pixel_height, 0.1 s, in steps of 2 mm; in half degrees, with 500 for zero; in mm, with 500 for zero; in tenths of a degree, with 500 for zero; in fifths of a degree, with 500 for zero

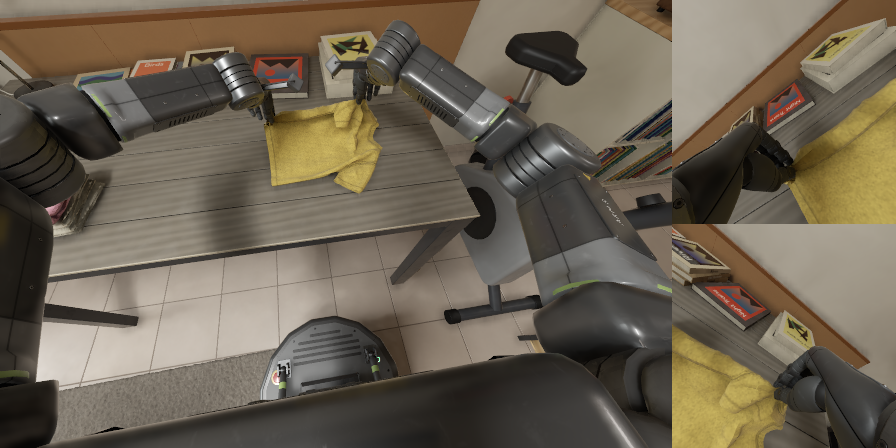R 64 371 587, -3 98 22, -14 -22 97, 0, tips 16 44 125, 22 54 127, 3 49 126, -13 47 122, -28 49 110. L -181 403 557, -3 98 21, 14 21 -97, 0, tips 17 -40 125, 21 -54 127, 5 -49 125, -13 -47 122, -28 -49 109. Base. Head -9 52. Camera 1245, 0 88 48, 100 0 0

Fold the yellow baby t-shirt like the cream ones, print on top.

R356099429500500500500t504537479i496477490m502489493r500500500l500500500 L270116414500500500500t503461479i498524489m501511494r500500500l500500500 B500500500
